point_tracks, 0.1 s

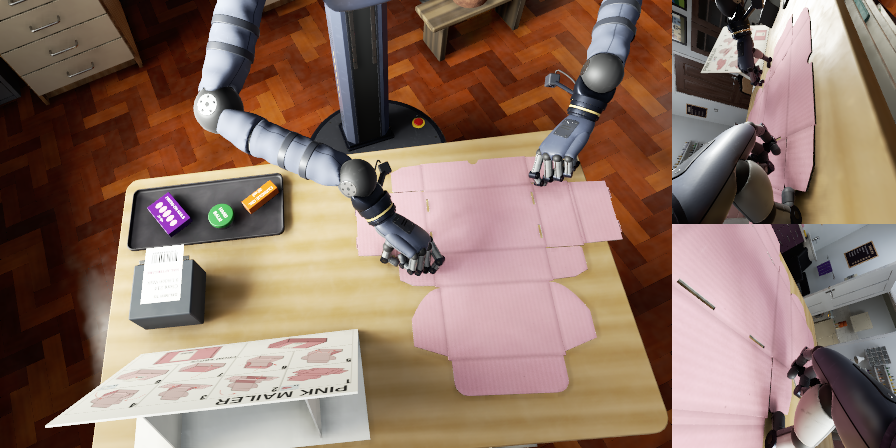R 146 92 993, 4 82 57, 92 20 -35, 29, tips 17 16 107, 16 77 108, 6 44 74, -10 40 66, -21 39 59. L 456 -90 1048, 24 79 56, 85 -45 28, 28, tips 15 -17 106, 16 -77 108, 6 -44 74, -10 -40 66, -21 -39 60. Camera 943, -10 -44 -89
0: (412.2, 219.7, 0.925)
1: (397.1, 267.1, 1.002)
2: (421.3, 272.9, 0.984)
3: (0.017, 0.016, 0.107)
4: (0.016, 0.077, 0.108)
5: (0.006, 0.044, 0.074)
6: (-0.010, 0.040, 0.066)
7: (-0.021, 0.039, 0.059)
10: (554.4, 127.8, 0.981)
11: (562.6, 174.7, 1.055)
12: (545.7, 184.7, 1.041)
13: (0.015, -0.017, 0.106)
14: (0.016, -0.077, 0.108)
15: (0.006, -0.044, 0.074)
16: (-0.010, -0.040, 0.066)
17: (-0.021, -0.039, 0.060)

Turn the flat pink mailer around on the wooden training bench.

0: (407.5, 228.3, 0.921)
1: (395.4, 276.3, 0.997)
2: (420.5, 280.3, 0.981)
3: (0.017, 0.016, 0.106)
10: (540.2, 125.3, 0.988)
11: (550.9, 170.4, 1.063)
12: (535.2, 181.8, 1.048)
13: (0.016, -0.017, 0.106)
14: (0.015, -0.077, 0.108)
17: (-0.021, -0.039, 0.059)
